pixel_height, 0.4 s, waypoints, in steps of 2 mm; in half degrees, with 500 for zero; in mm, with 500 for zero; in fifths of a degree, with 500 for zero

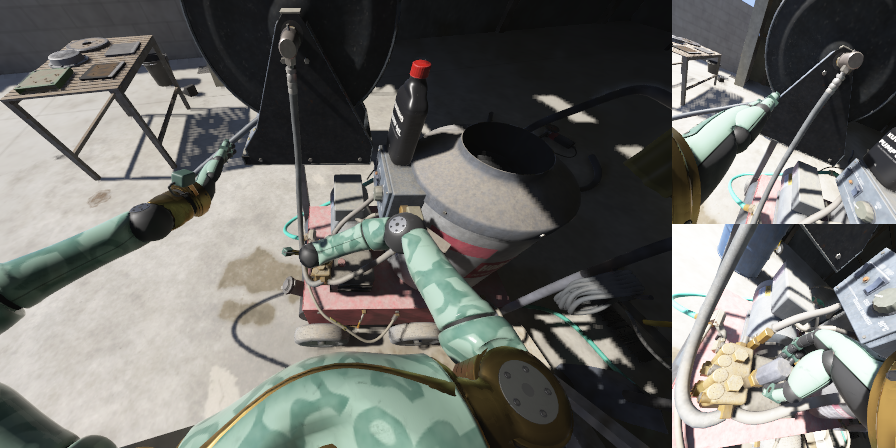R -20 623 323, -1 100 1, 48 0 88, 37, tips 13 14 105, 18 64 105, 3 64 105. L -175 318 361, 82 34 46, 49 0 -87, 24, tips 47 -87 62, 22 -120 81, 3 -129 86. Head -14 54. Camera 1250, 0 82 58, 100 0 0

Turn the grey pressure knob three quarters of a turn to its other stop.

R327254314499575500493t500506500i500494500m500494500 L251170466500500500500t501500500i500500500m500501501
